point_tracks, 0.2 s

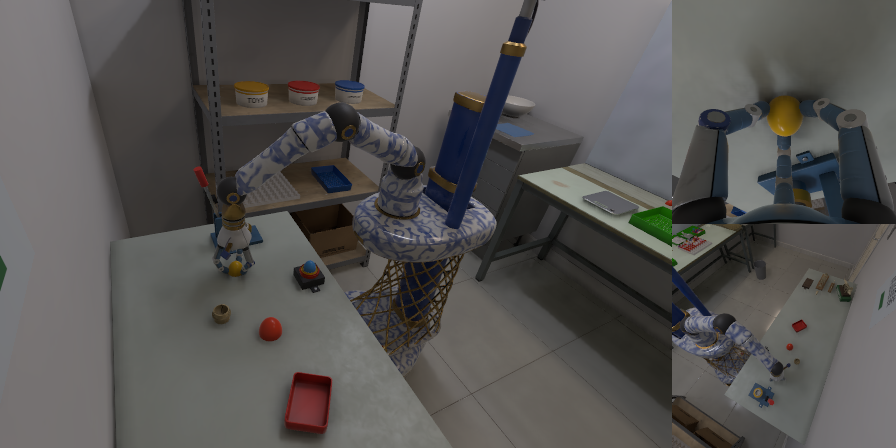R -291 124 1064, -11 82 56, -85 -37 38, 38, tips 0 -27 146, 25 14 146, -22 13 146. Base. Camera 1527, 11 -82 -56
0: (233.4, 232.3, 0.997)
1: (242.7, 269.7, 1.053)
2: (228.0, 261.5, 1.075)
3: (0.000, -0.027, 0.146)
4: (0.025, 0.014, 0.146)
5: (-0.022, 0.013, 0.146)
base: (0.000, 0.000, 0.000)

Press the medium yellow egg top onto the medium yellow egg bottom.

0: (233.2, 229.4, 0.992)
1: (240.6, 266.1, 1.051)
2: (229.7, 260.0, 1.067)
3: (0.000, -0.018, 0.143)
4: (0.012, 0.007, 0.141)
5: (-0.010, 0.006, 0.141)
